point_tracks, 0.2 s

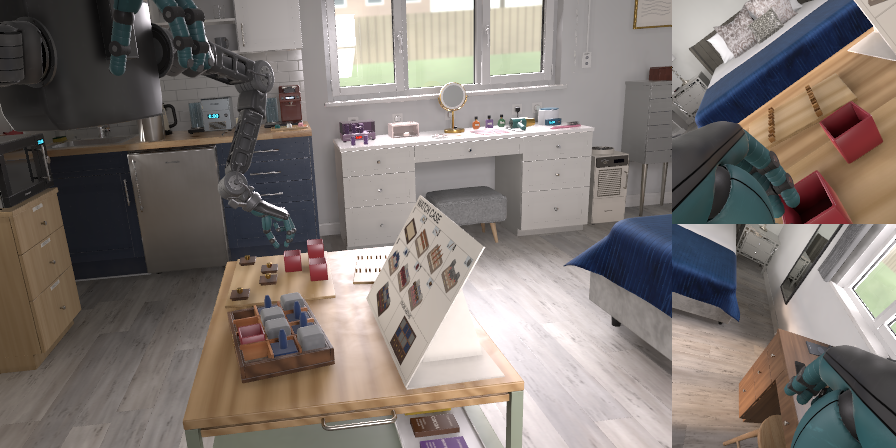R -193 -176 599, 7 96 28, 91 6 -41, 96, tips 15 -12 123, 21 106 124, 4 106 125, -13 107 122. L -163 57 1657, 18 95 27, -98 19 -3, 13, tips 15 -33 124, 24 -61 125, 7 -61 125, -10 -40 66. Base. Camera 590, -7 -96 -28
0: (138.3, -61.9, 0.566)
1: (116.9, 63.7, 0.623)
2: (200.2, 56.6, 0.575)
3: (0.015, -0.012, 0.123)
4: (0.021, 0.106, 0.124)
5: (0.004, 0.106, 0.125)
6: (-0.013, 0.107, 0.122)
10: (271.9, 203.6, 1.625)
11: (274.8, 243.1, 1.657)
12: (285.8, 240.9, 1.658)
13: (0.015, -0.033, 0.124)
14: (0.024, -0.061, 0.125)
15: (0.007, -0.061, 0.125)
16: (-0.010, -0.040, 0.066)
base: (0.000, 0.000, 0.000)

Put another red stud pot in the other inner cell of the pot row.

10: (273.9, 207.7, 1.621)
11: (276.8, 247.2, 1.653)
12: (287.8, 245.0, 1.654)
13: (0.015, -0.032, 0.124)
